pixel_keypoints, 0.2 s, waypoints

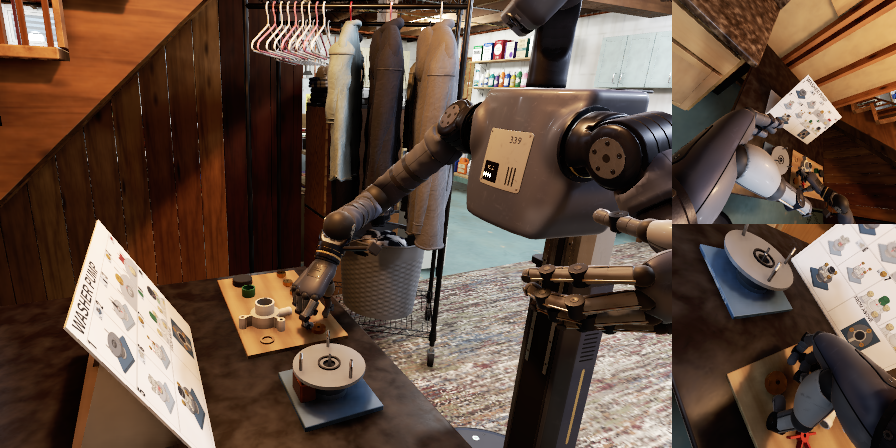R -41 219 948, -3 96 29, -52 23 -83, 27, tips 16 18 107, 16 77 107, 6 43 75, -10 40 67, -22 39 60. L 231 23 423, -50 -16 85, 77 -52 36, 96, tips 15 12 123, 21 -106 124, 4 -106 125, -13 -107 122, -28 -104 102. Base. Camera 1281, 3 -96 -29

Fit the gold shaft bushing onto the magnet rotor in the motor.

R482575502487643504474658499t500500500i500500500m500500499r500500500l500500500 L875584501766490500698584500t500500500 B500500500
